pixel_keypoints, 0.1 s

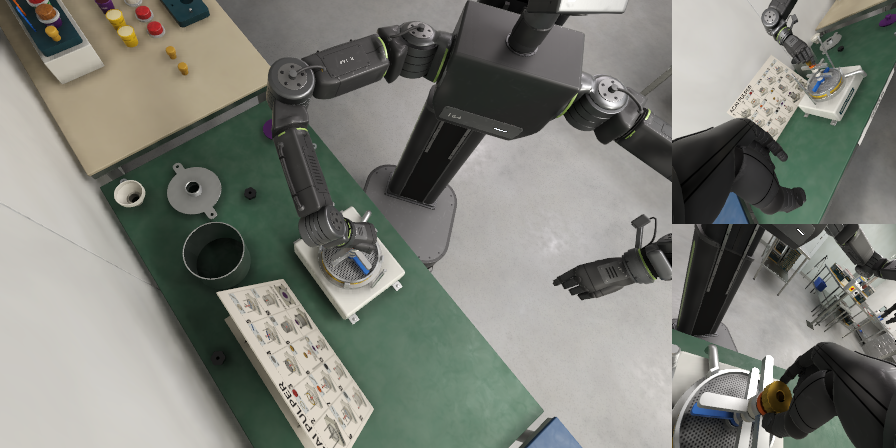R 51 40 913, -8 35 93, 98 -16 14, 23, tips 12 14 104, 13 64 106, 6 37 62, -8 34 56, -18 33 50. L 483 117 791, -8 36 93, 97 -18 15, 22, tips 12 -15 104, 12 -63 105, 5 -36 62, -8 -34 55, -18 -33 50. Base. Camera 1844, 7 -36 -93

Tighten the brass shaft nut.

R527497500513525501527522499t501504500i500496500m500500500r500500500l499500499 L772560500739578501719585499t500500500i500500500m500500500r500500500l500500500 B500500500
